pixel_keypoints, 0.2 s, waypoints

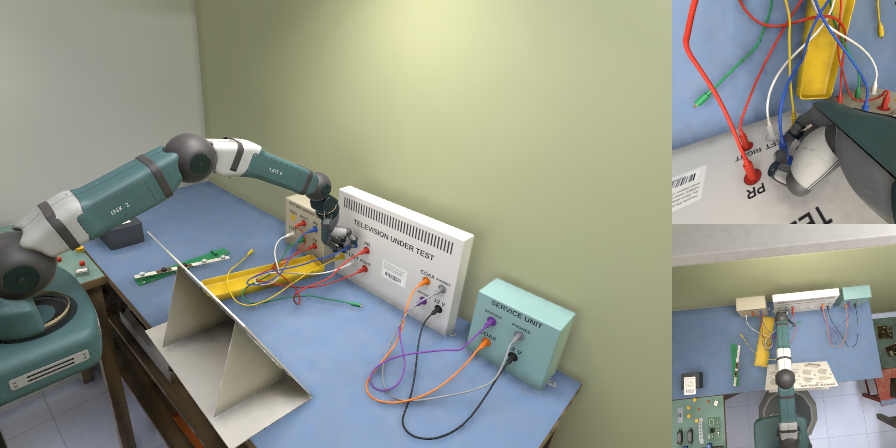R 49 70 1244, 80 51 31, -56 44 70, 0, tips 19 35 106, 19 55 107, 7 45 63. Base. Camera 720, 5 -90 -43

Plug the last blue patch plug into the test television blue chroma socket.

R483503500519531498513536503t499510495i501491495m500499501 B500500500
